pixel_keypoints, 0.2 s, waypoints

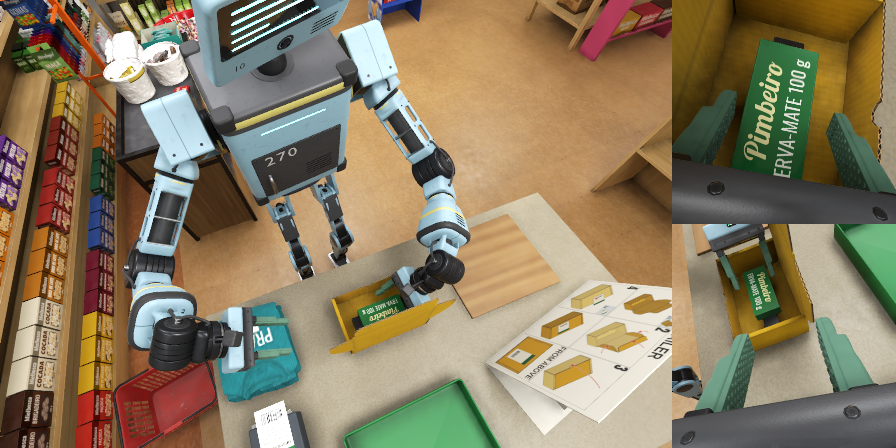R -110 236 657, 83 15 55, 19 84 -51, 50. L 142 229 877, -60 59 54, -35 -80 49, 73. Base. Camera 951, -8 -51 -86

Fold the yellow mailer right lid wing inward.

R393680503448647503453698503 L592574460551585464566631462
